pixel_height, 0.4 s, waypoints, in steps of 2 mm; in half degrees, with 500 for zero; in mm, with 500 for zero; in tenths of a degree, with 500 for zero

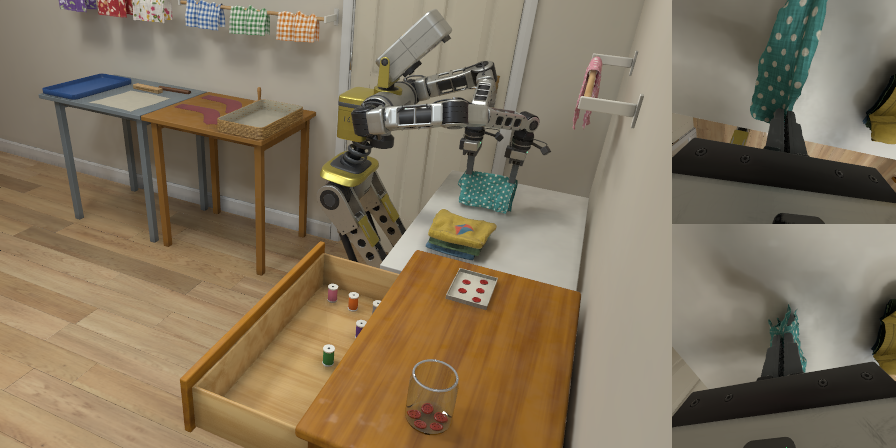R 658 751 1832, -4 100 1, -39 0 -92, 3. L 520 750 1893, 3 100 -1, -39 0 -92, 3. Base. Camera 1644, 2 46 89, 100 -5 0

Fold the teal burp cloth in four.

R512178447500500499498 L468170447500500500497 B500500500
